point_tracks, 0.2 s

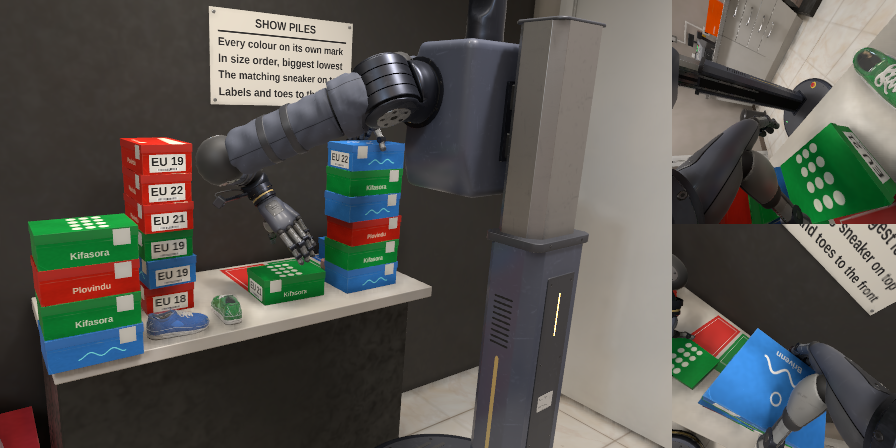R 78 -201 1410, -1 98 20, -57 -17 80, 96, tips 15 -22 118, 21 113 120, 4 107 125, -12 107 122, -28 104 102. L -120 70 1344, 25 82 51, -59 -29 75, 96, tips 15 25 116, 21 -119 116, 4 -119 118, -12 -120 114, -28 -114 95. Base. Camera 508, 4 -97 -23
0: (365.5, 99.2, 1.386)
1: (378.8, 147.5, 1.363)
2: (351.4, 145.1, 1.457)
3: (0.015, -0.022, 0.118)
4: (0.021, 0.113, 0.120)
5: (0.004, 0.107, 0.125)
6: (-0.012, 0.107, 0.122)
7: (-0.028, 0.104, 0.102)
10: (271.9, 210.9, 1.283)
11: (274.9, 243.5, 1.388)
12: (299.4, 258.9, 1.301)
13: (0.015, 0.025, 0.116)
14: (0.021, -0.119, 0.116)
15: (0.004, -0.119, 0.118)
16: (-0.012, -0.120, 0.114)
17: (-0.028, -0.114, 0.095)
base: (0.000, 0.000, 0.000)

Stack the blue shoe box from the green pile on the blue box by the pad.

0: (365.5, 99.4, 1.386)
1: (378.8, 147.7, 1.363)
2: (351.5, 145.5, 1.457)
3: (0.015, -0.019, 0.119)
4: (0.021, 0.109, 0.122)
5: (0.004, 0.106, 0.125)
6: (-0.012, 0.103, 0.122)
7: (-0.028, 0.103, 0.102)
13: (0.015, 0.026, 0.115)
16: (-0.012, -0.119, 0.114)
17: (-0.028, -0.116, 0.092)
